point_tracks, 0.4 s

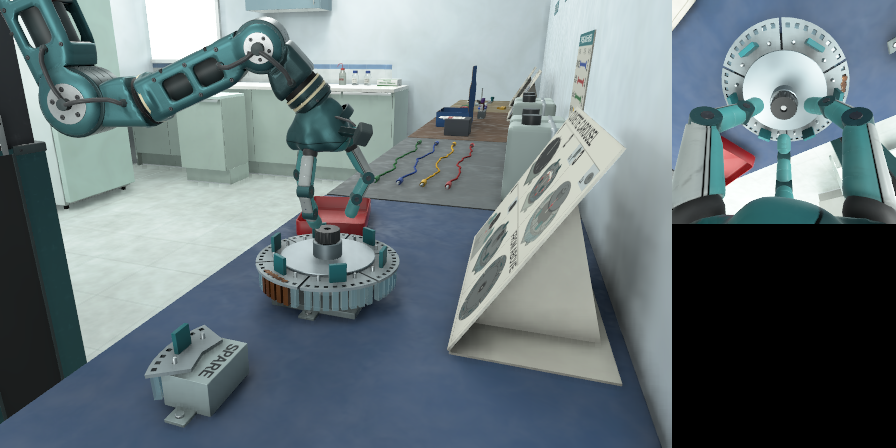R -15 -20 720, 4 95 32, -99 8 -10, 55, tips 0 -36 152, 31 18 153, -31 18 153. Camera 350, 0 -95 -33
0: (320.5, 127.0, 0.681)
1: (350.2, 207.6, 0.723)
2: (299.3, 211.5, 0.716)
3: (0.000, -0.036, 0.152)
4: (0.031, 0.018, 0.153)
5: (-0.031, 0.018, 0.153)

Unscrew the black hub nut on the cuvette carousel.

0: (325.6, 147.5, 0.690)
1: (348.5, 227.0, 0.732)
2: (304.1, 228.7, 0.726)
3: (0.000, -0.032, 0.152)
4: (0.027, 0.015, 0.153)
5: (-0.027, 0.015, 0.153)
